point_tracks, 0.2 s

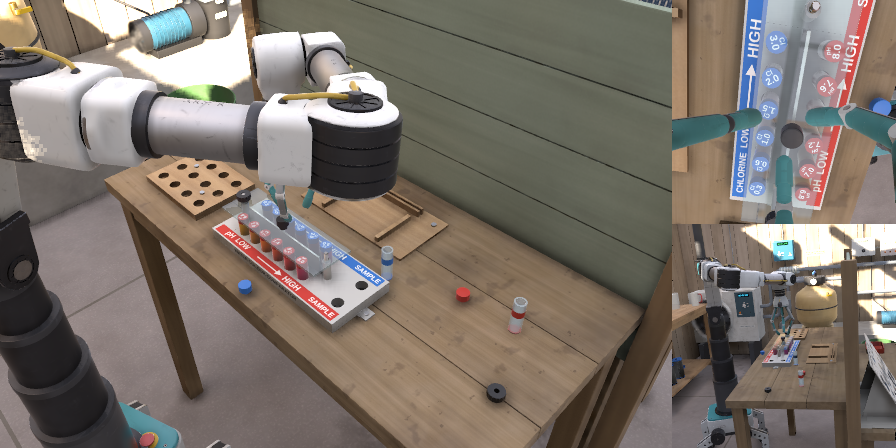R -83 -32 1122, 3 76 64, -93 26 -26, 43, tips 0 -28 200, 24 14 199, -24 14 199. Base. Camera 814, -4 -77 -64
0: (284.9, 151.4, 1.045)
1: (306.2, 201.4, 1.131)
2: (274.0, 209.9, 1.114)
3: (0.000, -0.028, 0.200)
4: (0.024, 0.014, 0.199)
5: (-0.024, 0.014, 0.199)
base: (0.000, 0.000, 0.000)

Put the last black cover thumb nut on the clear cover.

0: (313.0, 166.4, 1.007)
1: (329.8, 213.6, 1.100)
2: (303.5, 229.6, 1.068)
